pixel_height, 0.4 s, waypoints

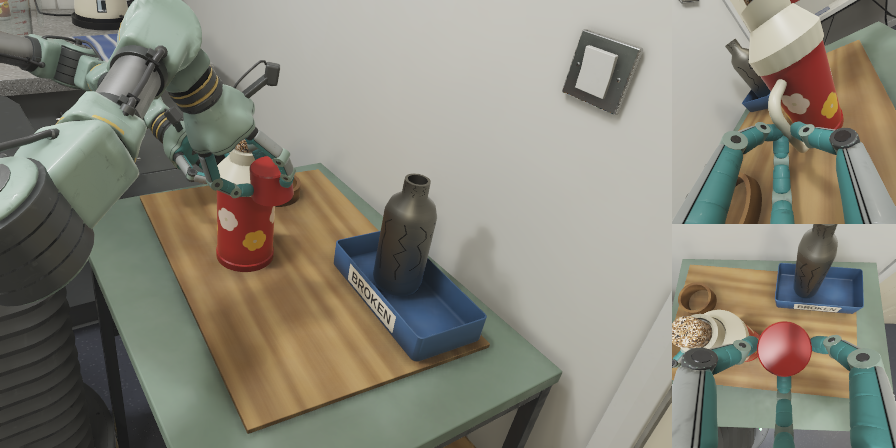R -64 386 706, 46 83 31, 13 28 -95, 54, tips 0 -40 146, 35 21 147, -21 12 145. L -140 514 915, 77 27 -58, -60 0 -80, 5, tips 0 17 145, 8 -5 145, -2 -5 143. Base. Camera 622, 6 54 84, 99 -11 0

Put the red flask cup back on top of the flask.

R238103301501490498485t500509498i490489496m506496498 L227178107500500500505t497478487i490522487m517513484 B500500500
